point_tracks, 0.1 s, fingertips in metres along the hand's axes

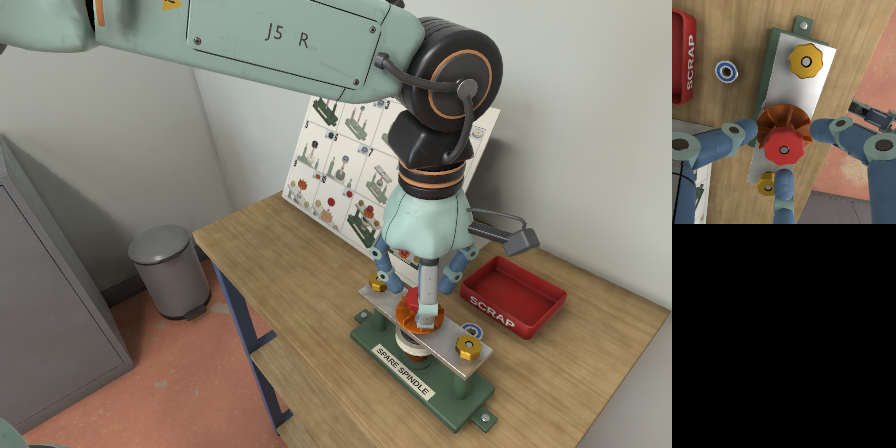R 100 82 461, 8 80 59, -91 29 -28, 49, tips 0 -33 147, 28 16 146, -28 16 146. Base. Camera 486, -9 -80 -59
0: (427.2, 208.2, 0.390)
1: (445.7, 283.0, 0.470)
2: (395.2, 303.4, 0.451)
3 thumb: (0.000, -0.033, 0.147)
4 index: (0.028, 0.016, 0.146)
5 middle: (-0.028, 0.016, 0.146)
base: (0.000, 0.000, 0.000)

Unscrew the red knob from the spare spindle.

0: (426.7, 210.9, 0.392)
1: (445.6, 284.8, 0.472)
2: (394.8, 305.5, 0.453)
4 index: (0.029, 0.017, 0.146)
5 middle: (-0.029, 0.016, 0.146)
